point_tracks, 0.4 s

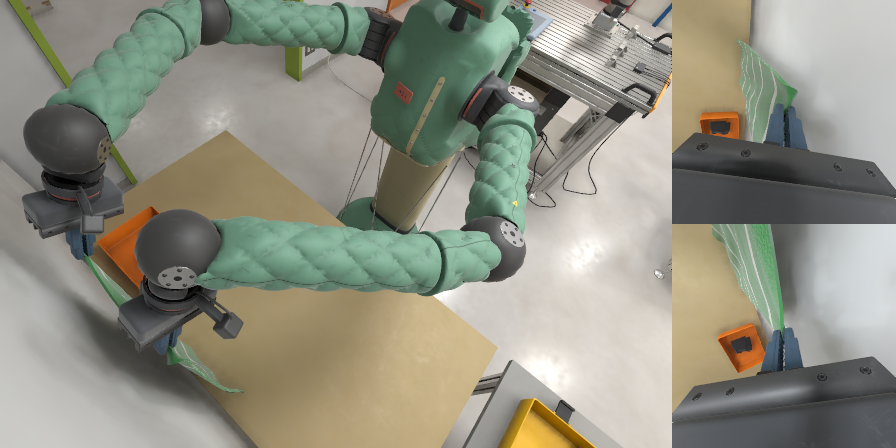R -419 41 568, -36 72 59, -55 35 -76, 4. L -252 174 507, -38 71 60, -56 34 -76, 4. Base. Camera 1924, 10 -50 -86
0: (74.7, 191.8, 0.497)
1: (89.4, 245.1, 0.577)
2: (73.1, 251.1, 0.559)
10: (172.0, 293.8, 0.435)
11: (156.6, 346.2, 0.498)
12: (171.8, 336.3, 0.516)
base: (0.000, 0.000, 0.000)

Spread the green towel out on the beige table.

0: (70.1, 189.6, 0.494)
1: (84.9, 242.9, 0.575)
2: (67.2, 249.1, 0.555)
10: (169.1, 294.9, 0.431)
11: (155.3, 347.4, 0.495)
12: (168.1, 339.0, 0.510)
base: (0.000, 0.000, -0.001)
